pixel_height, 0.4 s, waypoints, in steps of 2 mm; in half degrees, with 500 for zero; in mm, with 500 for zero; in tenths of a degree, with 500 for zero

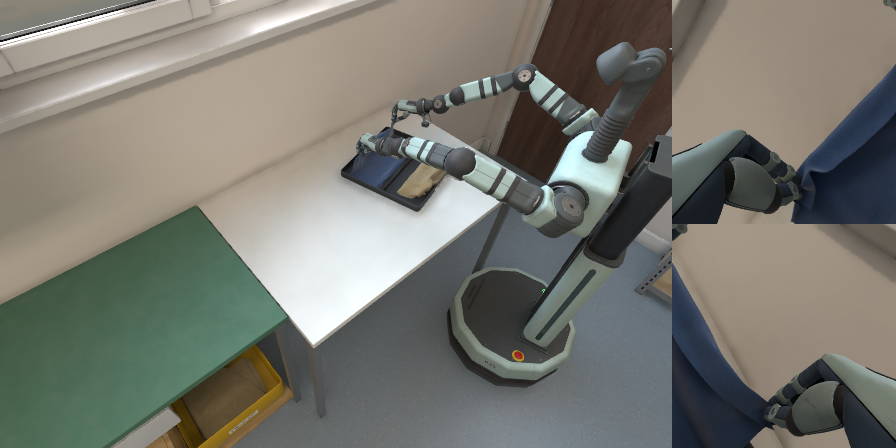R 231 976 1409, -45 87 20, -79 -49 37, 0, tips 12 32 105, 14 43 105, 2 39 105, -10 38 103. L 96 975 1215, -34 87 35, 62 49 -61, 0, tips 11 -31 105, 18 -38 104, 5 -42 107, -11 -38 102. Base. Camera 1875, -1 76 65, 100 1 0

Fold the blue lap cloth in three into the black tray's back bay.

R384109462505500511500t503520492i502486494m501497498 L352139462508500509500t504480492i498509496m500508496r500500500 B500500500
